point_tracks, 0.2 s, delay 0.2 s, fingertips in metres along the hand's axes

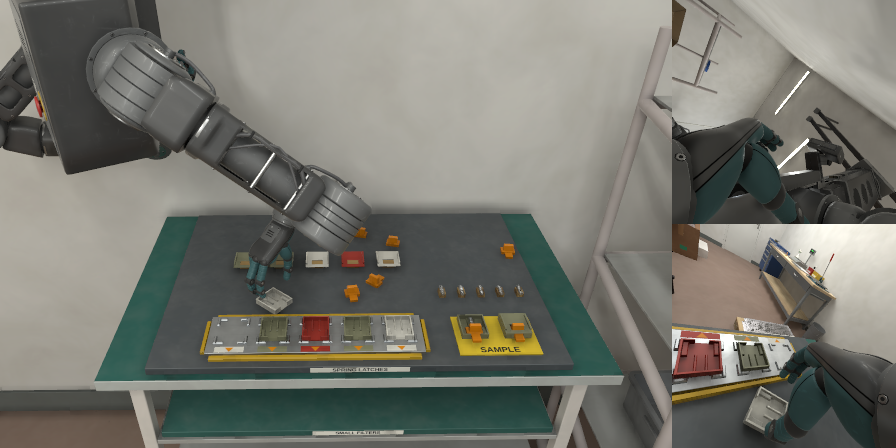R -139 131 1264, -1 85 53, -68 39 -62, 64, tips 15 7 125, 24 86 126, 7 86 126, -10 40 66. L -371 -333 1178, -24 -56 -79, -97 13 21, 96, tips 15 12 123, 21 -106 124, 4 -106 125, -13 -107 122. Base. Camera 873, 0 -84 -54
0: (269.4, 237.0, 1.200)
1: (286.3, 273.7, 1.290)
2: (257.8, 290.8, 1.238)
3 thumb: (0.015, 0.007, 0.125)
4 index: (0.024, 0.086, 0.126)
5 middle: (0.007, 0.086, 0.126)
6 ring: (-0.010, 0.040, 0.066)
10: (181.8, 103.4, 1.273)
11: (129.9, 66.7, 1.190)
12: (180.8, 56.0, 1.166)
13 thumb: (0.015, 0.012, 0.123)
14 index: (0.021, -0.106, 0.124)
15 middle: (0.004, -0.106, 0.125)
16 ring: (-0.013, -0.107, 0.122)
base: (0.000, 0.000, 0.000)

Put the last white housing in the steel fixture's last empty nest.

0: (270.3, 244.6, 1.218)
1: (286.4, 279.9, 1.310)
2: (259.5, 297.8, 1.255)
5 middle: (0.006, 0.087, 0.126)
